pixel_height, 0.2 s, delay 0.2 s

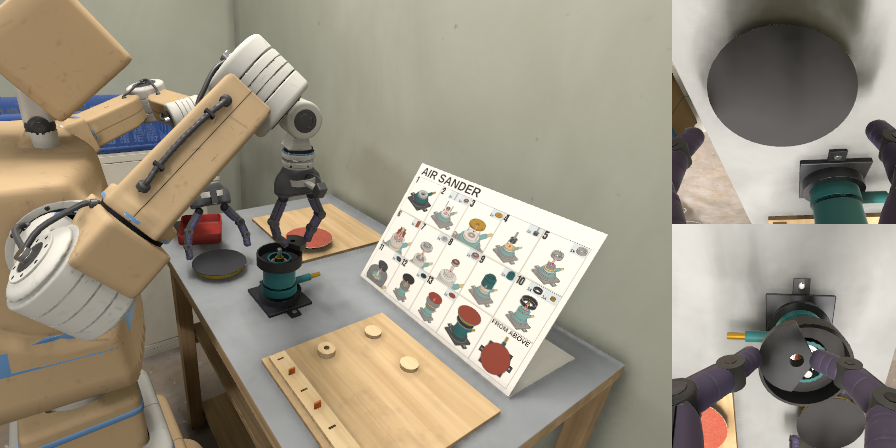R -58 371 752, 0 100 0, -84 0 -55, 34, tips 0 -24 146, 0 26 146. L -248 464 871, 19 94 -28, 83 0 55, 119, tips 0 68 146, 0 -68 147. Base. Camera 524, 2 41 91, 100 -5 0

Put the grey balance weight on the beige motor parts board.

R337257141500500500485t500515495i500477492 L229222134500500500483t500496500i500507500 B500500500
